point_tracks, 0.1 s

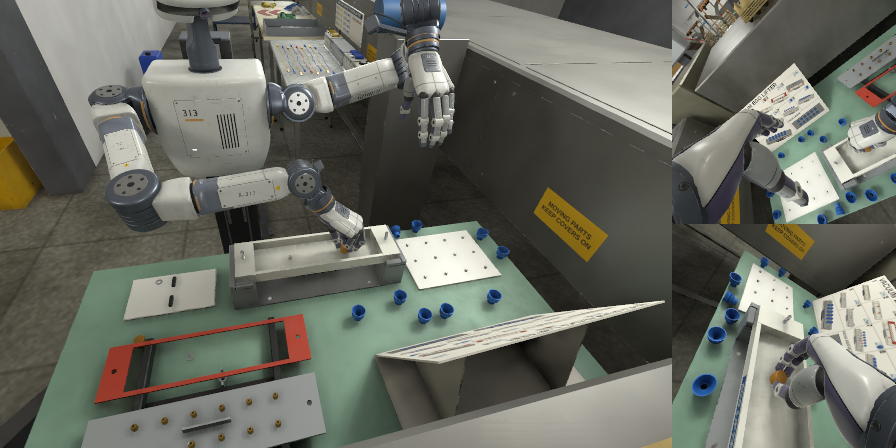R 21 53 840, -6 75 65, 99 12 -4, 13, tips 15 33 124, 23 62 125, 6 61 125, -10 43 56, -22 42 51. L 161 -199 685, -5 76 65, -23 -65 73, 96, tips 15 12 123, 21 -106 124, 4 -106 125, -13 -107 122, -28 -104 102. Base. Camera 690, 5 -76 -65
0: (347.5, 206.5, 0.762)
1: (337.0, 243.0, 0.841)
2: (350.0, 244.6, 0.840)
3: (0.015, 0.033, 0.124)
4: (0.023, 0.062, 0.125)
5: (0.006, 0.061, 0.125)
6: (-0.010, 0.043, 0.056)
7: (-0.022, 0.042, 0.051)
10: (426.6, 64.6, 0.607)
11: (402.3, 115.1, 0.727)
12: (425.2, 139.5, 0.643)
13: (0.015, 0.012, 0.123)
14: (0.021, -0.106, 0.124)
15: (0.004, -0.106, 0.125)
16: (-0.013, -0.107, 0.122)
17: (-0.028, -0.104, 0.102)
base: (0.000, 0.000, 0.000)

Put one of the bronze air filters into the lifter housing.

0: (347.4, 207.4, 0.763)
1: (339.4, 244.0, 0.842)
2: (347.4, 245.0, 0.841)
3: (0.019, 0.064, 0.110)
4: (0.020, 0.043, 0.117)
5: (0.005, 0.047, 0.118)
6: (-0.010, 0.042, 0.057)
7: (-0.021, 0.041, 0.052)
